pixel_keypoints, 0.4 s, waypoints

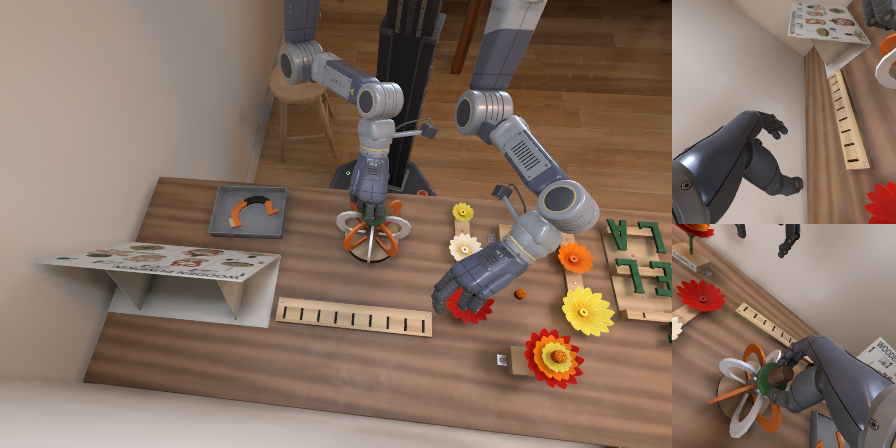R 89 -43 822, 4 42 91, -15 90 -41, 35, tips 15 22 125, 23 72 126, 6 72 125, -10 41 63, -21 39 57. L 228 139 663, -6 75 66, 95 -17 27, 71, tips 15 -4 124, 24 -90 125, 6 -89 125, -10 -40 66, -21 -39 60. Base. Camera 908, -4 -43 -90

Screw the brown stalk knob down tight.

R540428500528458499545486500t500500500i500500500m500500500r500500503l500500502 L643544500642604499602620501t500500500i500500500m500500500r500500500l500500500 B500500500
